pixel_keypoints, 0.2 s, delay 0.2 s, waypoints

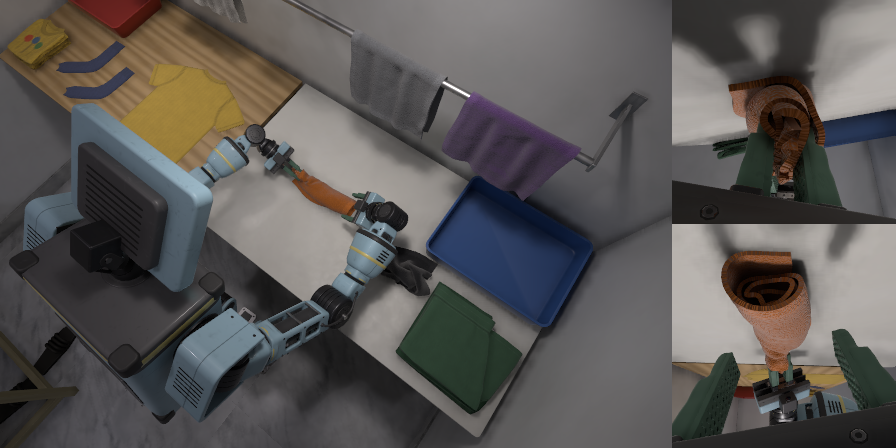R 49 -58 1274, -54 -18 82, -45 89 -10, 70. L -131 -177 1385, 73 62 30, 67 -72 -14, 14. Base. Camera 1267, -5 -35 -94

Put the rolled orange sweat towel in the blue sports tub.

R519462502510442513493480504 L438394502465423503461430502 B500500500
